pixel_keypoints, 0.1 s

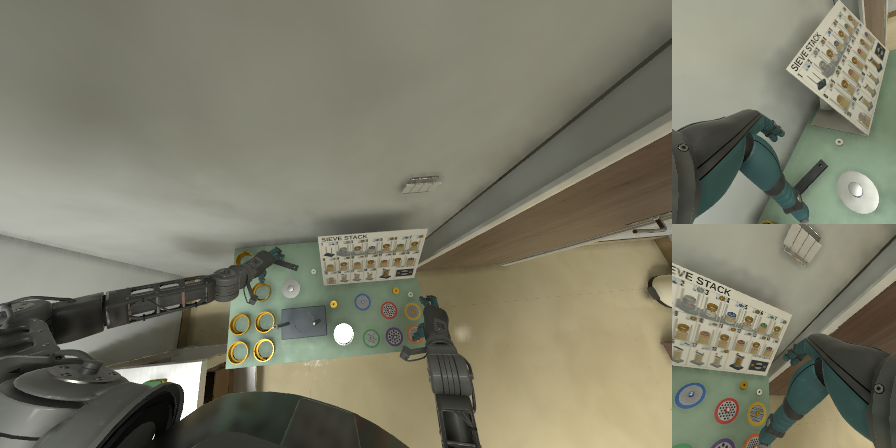R 257 288 684, 0 37 93, 38 -86 34, 96, tips 15 -12 123, 24 105 124, 6 106 125, -10 40 67. L -243 164 843, 0 36 93, -52 80 -30, 96, tips 15 12 123, 24 -105 124, 6 -106 125, -10 -40 67. Base. Head 14 69. Camera 1846, 0 -36 -93

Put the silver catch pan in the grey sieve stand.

R598640503577668502586611502t500500500i499500500m500500500r500500500 Lt500500500i500500500m500500500r500500500 B500500500
